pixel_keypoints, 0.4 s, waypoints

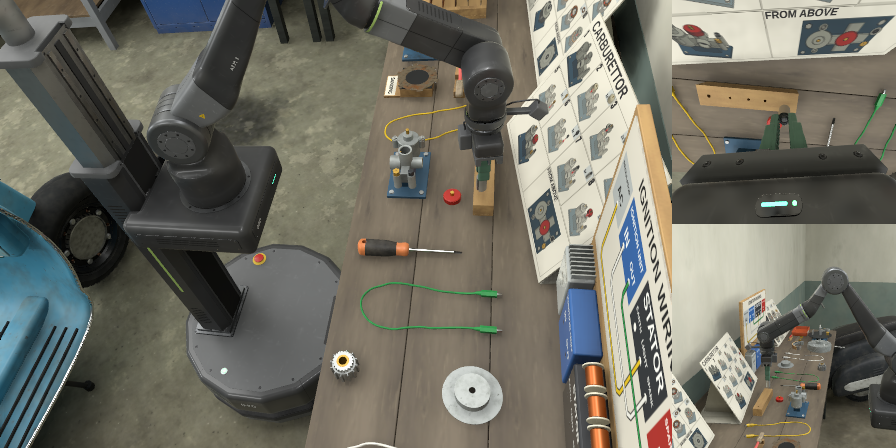R 280 -102 1043, 18 60 78, -1 79 -61, 12. Base. Camera 1732, -18 -60 -78

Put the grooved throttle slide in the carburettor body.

R609303492611372488608382497 B500500500
